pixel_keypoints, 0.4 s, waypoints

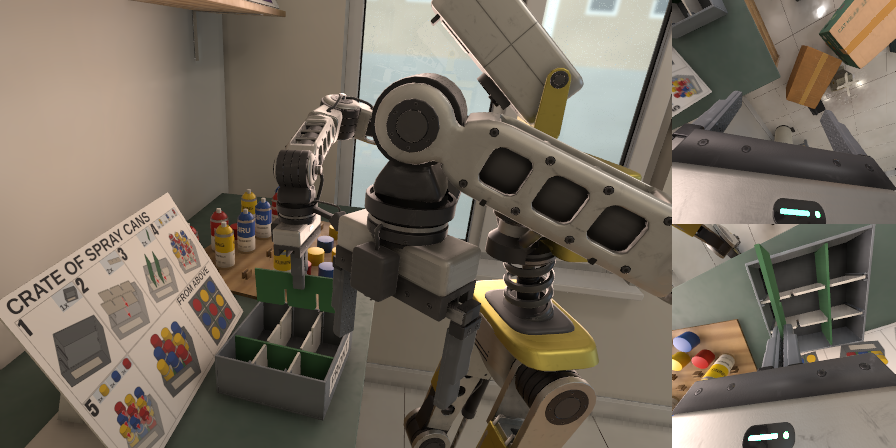R -65 103 810, 0 93 37, -28 36 -89, 3. L 49 116 402, -6 92 38, 68 32 -66, 110. Base. Camera 566, 6 -92 -38

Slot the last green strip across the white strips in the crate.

R455504477460593475456600480 L569509501 B500500500
